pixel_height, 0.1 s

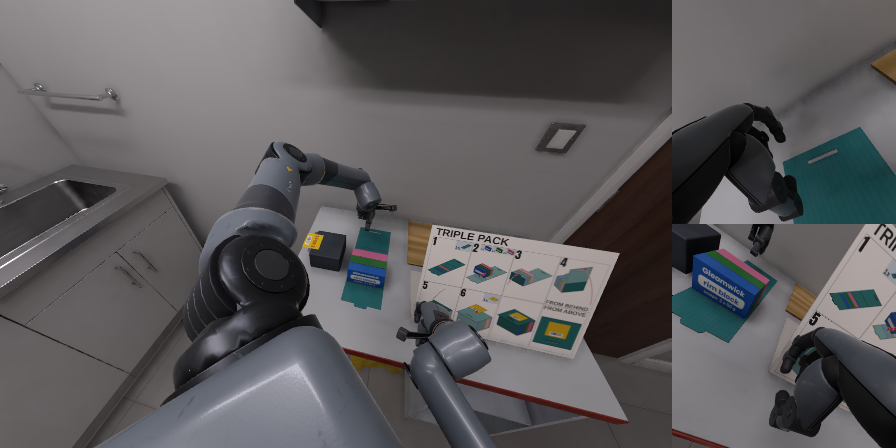R 218 605 245, -7 100 2, 35 0 94, 12, tips 18 27 107, 26 66 109, 6 44 75, -13 40 67. L 128 630 682, -1 100 -7, -8 -7 -99, 28, tips 17 -16 108, 27 -77 109, 6 -44 75, -13 -40 67. Base. Head 57 43. Camera 673, 0 68 73, 100 0 0

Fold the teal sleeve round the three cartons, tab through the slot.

R398319058504490496501t500499501i500501500m500500500r500501500 L366223044t500500500i500500500m500500500r500501500 B500500500
